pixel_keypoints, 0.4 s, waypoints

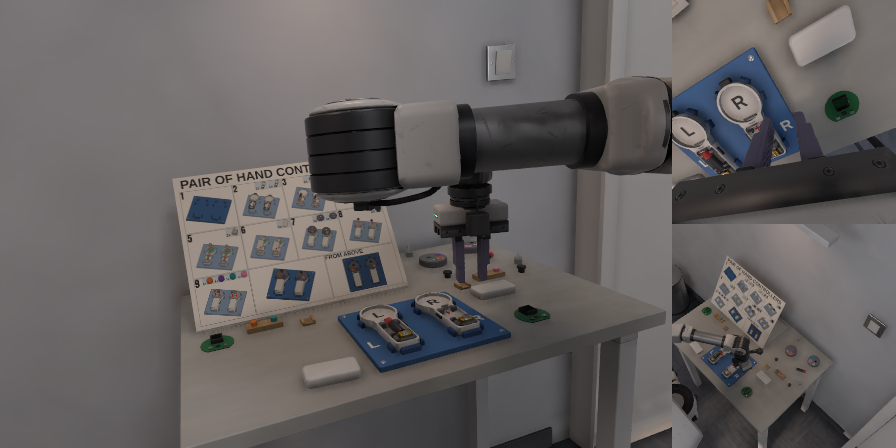R 230 84 782, 9 97 23, 99 -10 3, 27. Base. Camera 361, -9 -97 -23

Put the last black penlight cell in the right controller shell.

R641442672630529678655530655 B500500500
